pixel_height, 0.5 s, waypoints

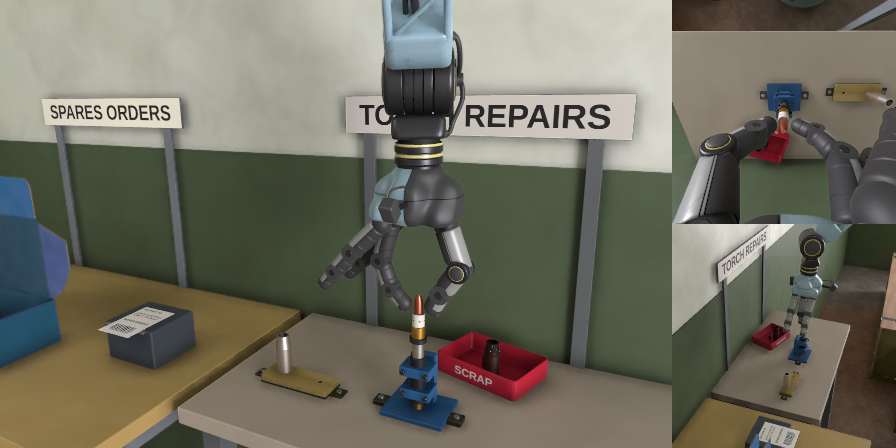R 101 286 705, 0 100 -1, -85 1 53, 18, tips 0 -22 176, 30 124 157, 0 20 178, -30 121 160. Camera 456, -1 25 97, 100 3 0

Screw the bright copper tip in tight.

R417296170500389501491t500504500i500499500m500494500r500504496
